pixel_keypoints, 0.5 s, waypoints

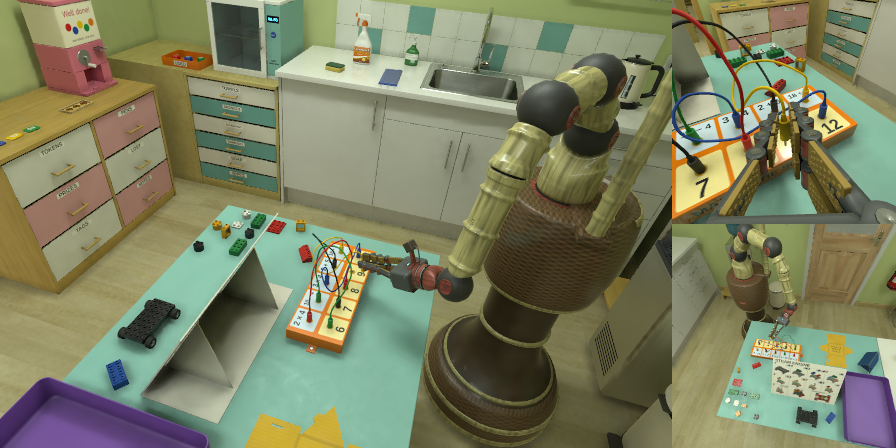R 85 109 1159, -68 -10 73, 70 -40 59, 12. Base. Camera 887, 6 -80 -60

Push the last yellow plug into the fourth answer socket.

R554575544518556531522551525 B500500500
